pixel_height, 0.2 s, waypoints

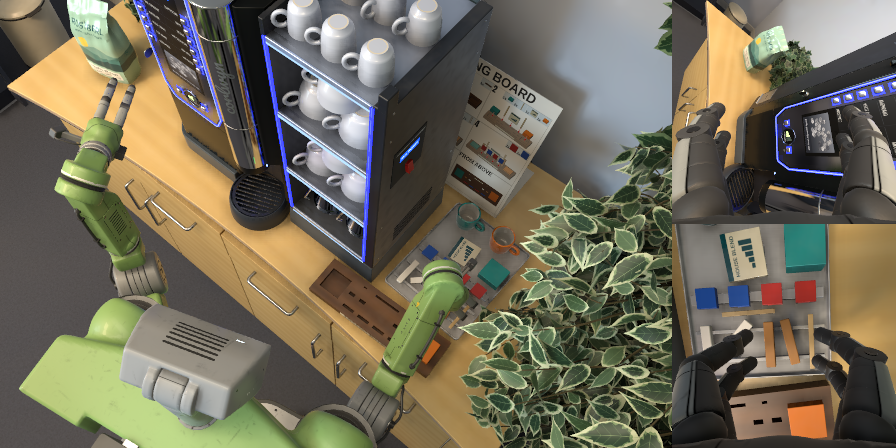R 253 1422 523, 22 95 23, 70 1 -71, 67, tips 18 -42 146, 18 41 146, -18 42 147, -18 -42 146. L -483 1053 786, -9 44 89, 46 -78 43, 126, tips 18 74 147, 18 -74 147, -18 -74 147, -18 74 147. Base. Camera 1493, -1 89 45, 100 2 0

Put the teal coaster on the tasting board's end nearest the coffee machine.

R464280070500501502502t500499500i500501500m500501500r500498500 L111116441 B500500500
